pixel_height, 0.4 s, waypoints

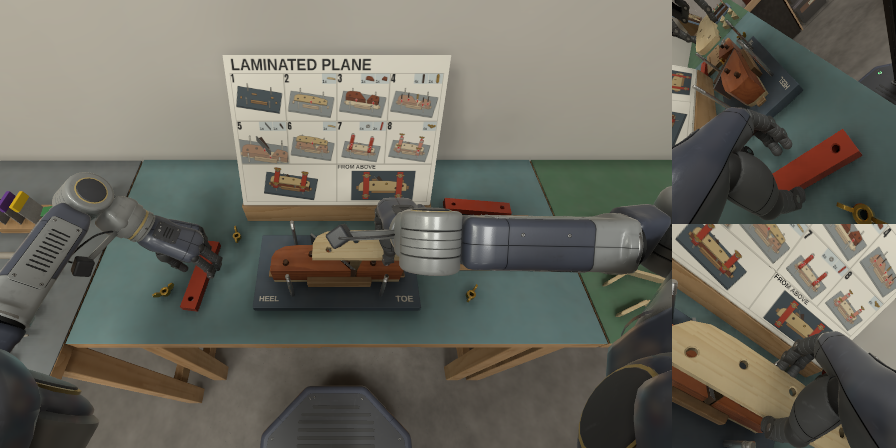R 90 523 296, 0 100 1, 0 -1 100, 52, tips 15 12 124, 24 79 126, 6 79 125, -10 43 56, -22 41 51. L -289 627 290, 3 100 0, -99 3 12, 45, tips 15 -17 124, 24 -77 125, 7 -77 125, -10 -40 66, -21 -39 59. Base. Head 0 57. Camera 667, 0 84 54, 100 0 0

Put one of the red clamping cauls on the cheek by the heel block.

R342244128500500500485t502525496i499488498m500489497r500499500l501500500 L196268040500500500499t500500500i500501500m500500500r500500500l500501500
